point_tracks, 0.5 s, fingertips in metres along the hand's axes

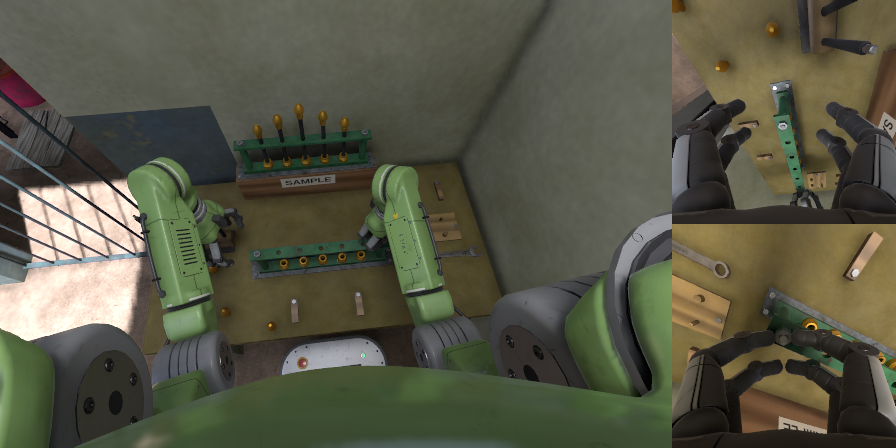R 117 35 832, 0 44 90, -83 50 -24, 15, tips 18 -16 131, 18 15 131, -18 9 131, -18 -10 131. L -262 45 750, 15 44 88, 11 -90 43, 90, tips 18 55 147, 18 -51 147, -18 -48 146, -18 49 147. Base. Camera 885, 0 -43 -90
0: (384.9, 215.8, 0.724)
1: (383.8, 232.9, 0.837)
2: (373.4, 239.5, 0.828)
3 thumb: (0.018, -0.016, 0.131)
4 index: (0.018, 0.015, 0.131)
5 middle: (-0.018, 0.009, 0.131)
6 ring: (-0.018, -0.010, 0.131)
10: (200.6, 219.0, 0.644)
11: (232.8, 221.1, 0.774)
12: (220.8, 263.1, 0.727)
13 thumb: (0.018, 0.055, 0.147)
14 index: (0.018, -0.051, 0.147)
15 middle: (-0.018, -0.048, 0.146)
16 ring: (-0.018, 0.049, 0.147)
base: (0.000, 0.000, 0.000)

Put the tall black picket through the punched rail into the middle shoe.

0: (385.0, 215.7, 0.725)
1: (381.6, 234.3, 0.835)
2: (375.7, 238.0, 0.830)
3 thumb: (0.018, 0.002, 0.119)
4 index: (0.018, -0.011, 0.112)
5 middle: (-0.018, -0.017, 0.111)
6 ring: (-0.018, 0.016, 0.112)
10: (168.8, 208.1, 0.635)
11: (200.7, 216.7, 0.759)
12: (199.6, 244.6, 0.728)
13 thumb: (0.018, 0.039, 0.147)
14 index: (0.018, -0.029, 0.147)
15 middle: (-0.018, -0.026, 0.146)
16 ring: (-0.018, 0.026, 0.147)
